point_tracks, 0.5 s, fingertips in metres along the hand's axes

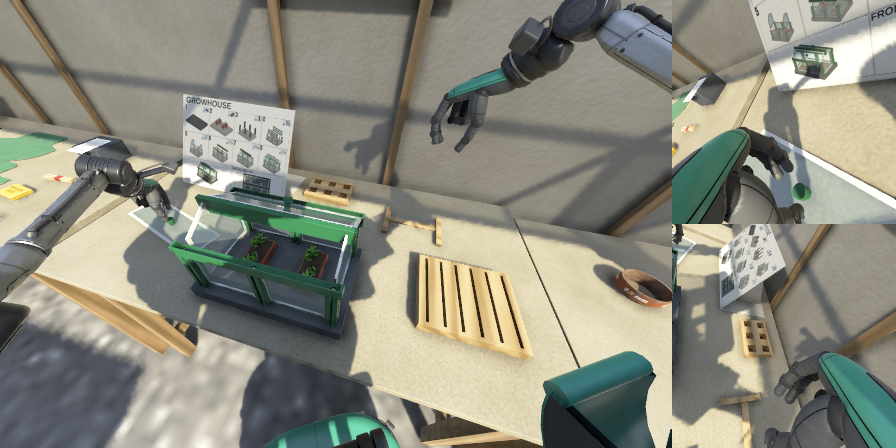R 237 -174 470, -7 76 65, -58 -56 59, 34, tips 14 22 124, 24 71 126, 6 71 125, -10 40 66, -21 39 60. L -497 -36 648, -4 72 69, 47 63 -62, 34, tips 15 -22 125, 24 -71 125, 6 -71 125, -10 -40 66, -21 -39 60. Base. Head -14 37. Camera 495, 3 -72 -69
0: (474.7, 71.7, 0.392)
1: (459.5, 144.6, 0.454)
2: (436.8, 135.9, 0.486)
3 thumb: (0.014, 0.022, 0.124)
4 index: (0.024, 0.071, 0.126)
5 middle: (0.006, 0.071, 0.125)
6 ring: (-0.010, 0.040, 0.066)
7 little: (-0.021, 0.039, 0.060)
10: (139.6, 174.5, 0.565)
11: (163.1, 216.3, 0.631)
12: (163.3, 205.3, 0.665)
13 thumb: (0.015, -0.022, 0.125)
14 index: (0.024, -0.071, 0.125)
15 middle: (0.006, -0.071, 0.125)
16 ring: (-0.010, -0.040, 0.066)
17 little: (-0.021, -0.039, 0.060)
base: (0.000, 0.000, 0.000)
head: (-0.251, 0.641)

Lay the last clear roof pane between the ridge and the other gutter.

0: (511.8, 64.5, 0.389)
1: (491.2, 138.1, 0.456)
2: (467.2, 129.0, 0.488)
3 thumb: (0.015, 0.022, 0.124)
10: (139.7, 174.6, 0.565)
11: (163.3, 216.3, 0.631)
12: (163.4, 205.2, 0.665)
16 ring: (-0.010, -0.040, 0.067)
